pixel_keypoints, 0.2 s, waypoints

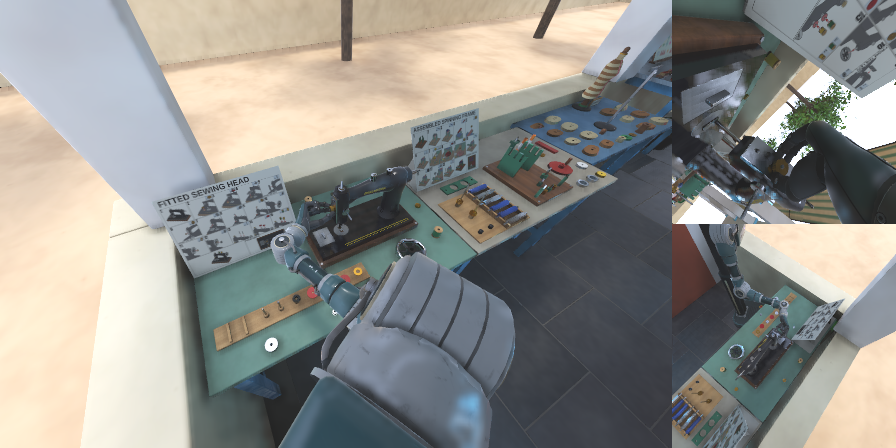R -24 -46 833, 90 -35 28, -44 -61 65, 18, tips 15 29 124, 24 60 125, 6 63 125, -10 40 61, -21 40 55. Base. Head -57 50. Camera 797, 0 -64 -77

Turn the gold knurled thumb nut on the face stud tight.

R461496499494484510491476489t501515496i498490497m500491497r500500498l500500498 B500500500
